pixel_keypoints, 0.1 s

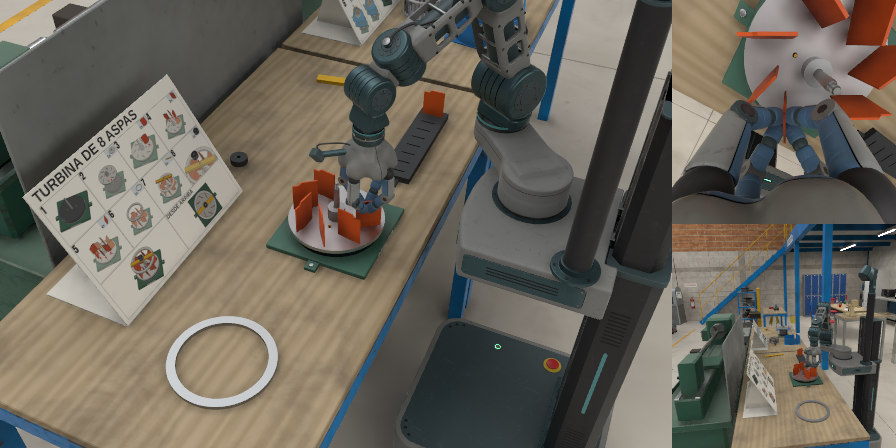R 60 -41 1463, 0 73 68, 56 -56 60, 4, tips 0 -11 156, 12 0 156, 0 12 156, -10 0 157. Base. Camera 1070, -1 -73 -68

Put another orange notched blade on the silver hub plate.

R531396501527472502532464499t500501499i498500499m500498499r502500499 B500500500
